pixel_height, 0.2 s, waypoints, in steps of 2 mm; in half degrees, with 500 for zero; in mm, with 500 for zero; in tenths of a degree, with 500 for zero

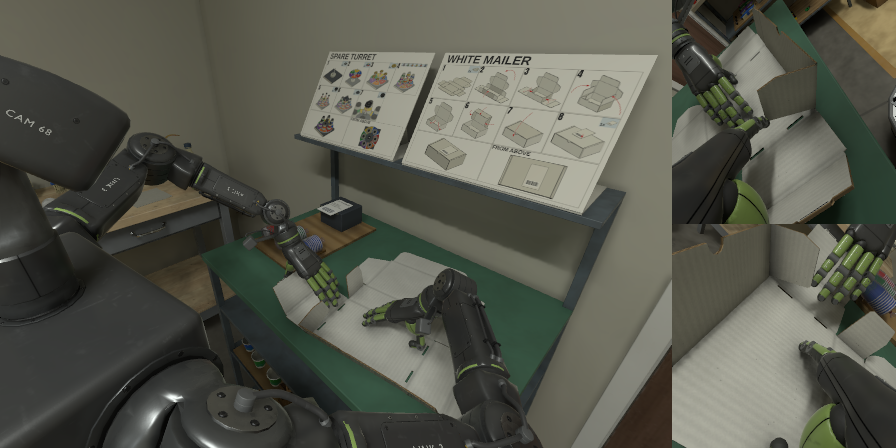R 146 625 550, 6 100 -2, -80 6 60, 96, tips 15 19 106, 26 140 100, 1 153 102, -17 145 97, -37 122 87. L -98 577 686, -8 99 13, -79 -14 59, 96, tips 16 -16 107, 26 -140 101, 4 -150 106, -17 -142 101, -37 -121 87. Base. Camera 1501, -1 48 88, 100 1 0

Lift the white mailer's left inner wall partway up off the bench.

R399350428495499498499t501499501i501499501m503490510r500501498l500500500 L303284472512499514500t500499500i500500500r500500501 B500500500
